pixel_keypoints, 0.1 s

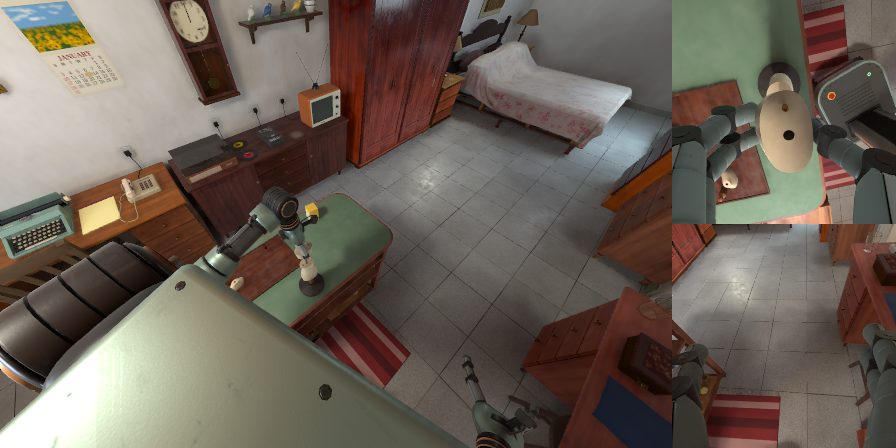R 384 386 533, 59 -20 78, 73 55 -41, 126, tips 0 -75 146, 12 74 147, -12 74 147. L -113 89 767, 13 61 78, 44 67 -60, 36, tips 0 26 145, 12 -28 146, -12 -26 146. Base. Head 30 52. Camera 941, -1 -62 -78

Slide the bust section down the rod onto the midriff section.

R658809500 L457507503468544508465531497t500469486i500527490m500526490 B500500500
